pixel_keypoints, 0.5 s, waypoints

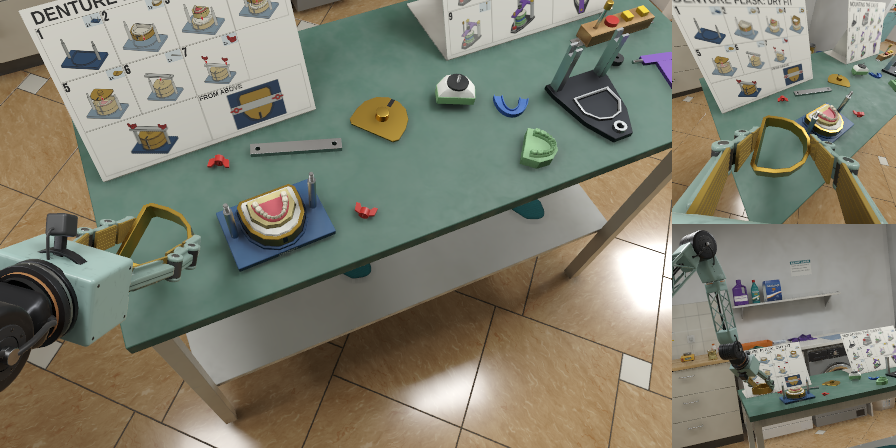R -264 23 803, 20 -24 95, 96 26 -13, 94. Camera 832, 1 -49 -87

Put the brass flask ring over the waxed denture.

R293469461330429469383483450
